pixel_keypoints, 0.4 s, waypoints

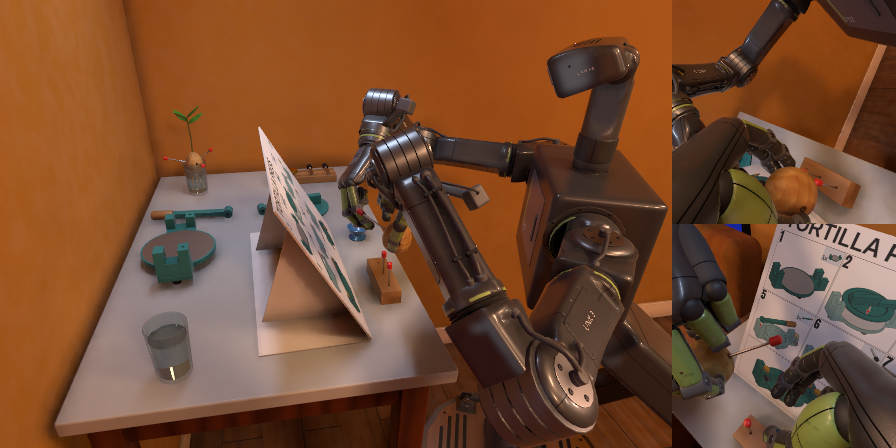R 74 -10 843, 35 93 8, -86 35 -38, 25, tips 15 27 124, 23 66 126, 6 67 125, -10 40 66, -21 39 59. L 105 16 759, -15 75 64, -39 55 -74, 41, tips 15 -16 124, 24 -72 125, 7 -72 125, -10 -43 56, -22 -42 51. Base. Camera 547, 0 -88 -47

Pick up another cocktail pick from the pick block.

R548421463557504520538515517t500500500i500500500m500501500r500500499l500500500 L562409454549516468551489456t501486498i499506499m500507498r500500500l500500500 B500500500
